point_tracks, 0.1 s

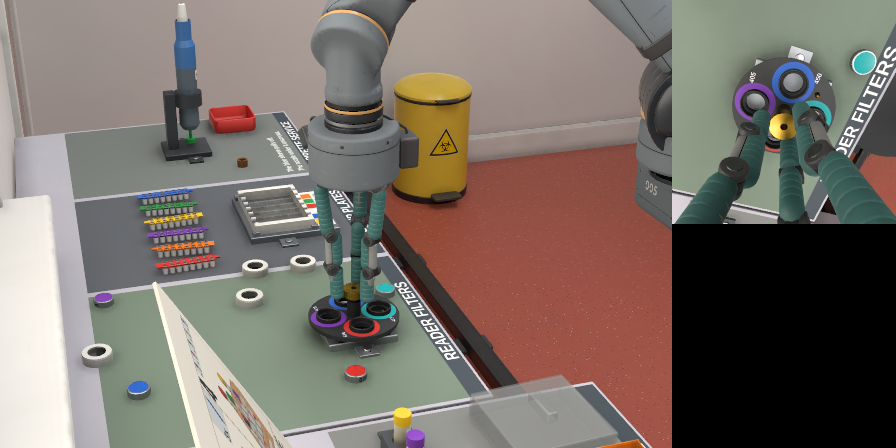R 21 70 1195, 1 90 43, 24 -42 87, 25. Camera 643, 0 -90 -43
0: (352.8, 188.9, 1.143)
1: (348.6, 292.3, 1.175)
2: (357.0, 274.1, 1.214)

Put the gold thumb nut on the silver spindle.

0: (352.7, 188.9, 1.143)
1: (347.1, 295.4, 1.169)
2: (358.4, 271.1, 1.221)
